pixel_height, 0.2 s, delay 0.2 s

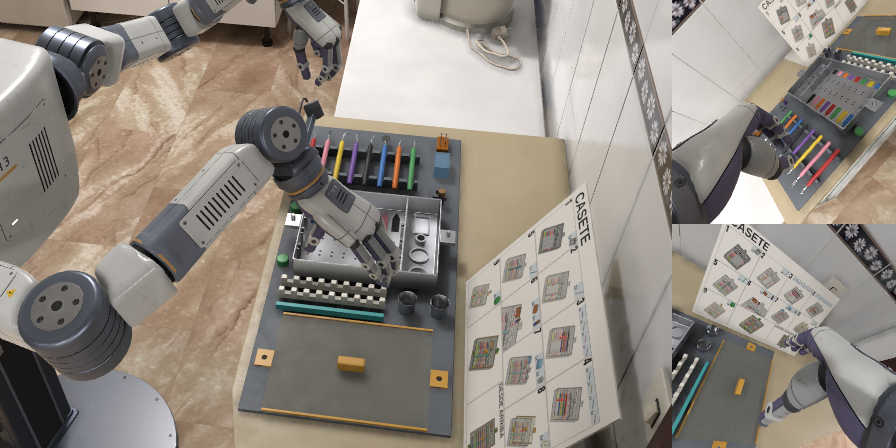R 35 810 751, 0 100 0, 94 0 -33, 96, tips 15 -12 123, 21 106 124, 4 106 125, -13 107 122, -28 104 102. L -26 851 1250, -6 100 -7, -89 -2 46, 13, tips 15 -33 125, 21 -61 125, 4 -61 125, -9 -33 68, -19 -35 61. Base. Camera 1078, 1 71 71, 100 -2 0

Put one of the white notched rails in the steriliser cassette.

R349255268 L325115177489524504501t500500500i500500500m500500500r500500499l501500500 B500500500
